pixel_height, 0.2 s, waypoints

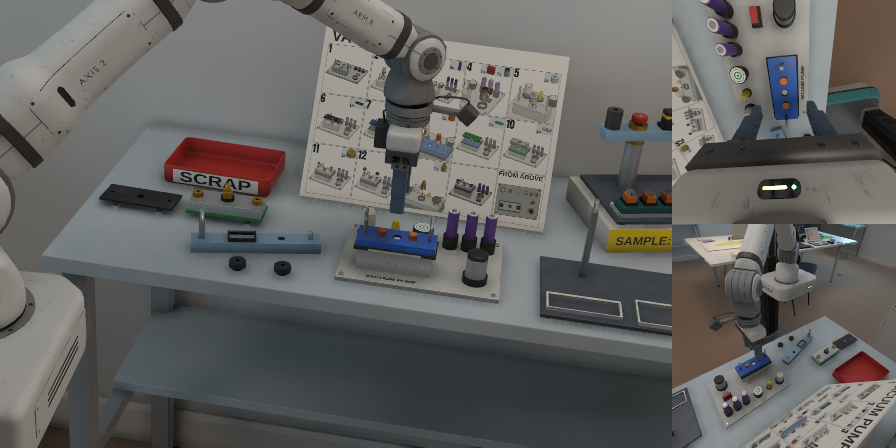R 150 731 1508, 1 100 0, -16 1 -99, 64. Base. Camera 863, 3 46 89, 100 -7 0

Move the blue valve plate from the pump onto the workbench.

R401198126500500500500
